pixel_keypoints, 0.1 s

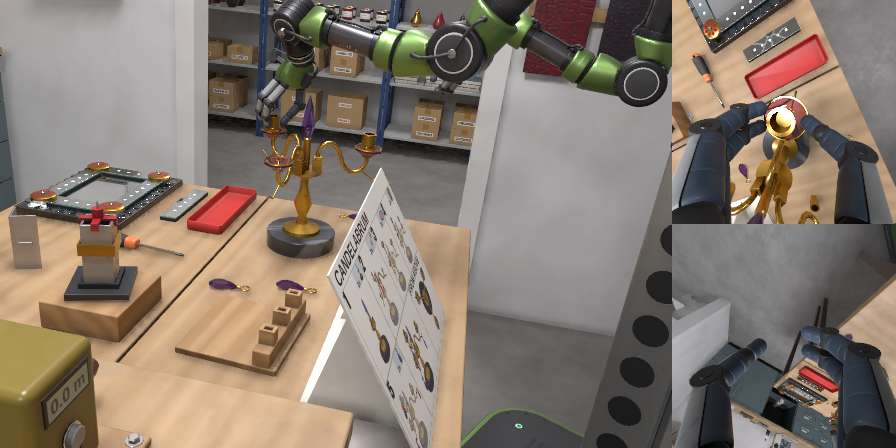R 265 -364 1630, -39 71 58, 25 69 -68, 38, tips 0 -28 146, 12 27 146, -12 27 146. L -134 -232 1395, -44 79 43, 65 -5 75, 37, tips 0 27 145, 12 -27 147, -12 -26 146. Base. Camera 602, 9 -91 -39

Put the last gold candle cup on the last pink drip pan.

R624227500598280498604296502t500501500i500500500m500500500 L461269500449344502428340498t500501500i500499500m500500500 B500500500
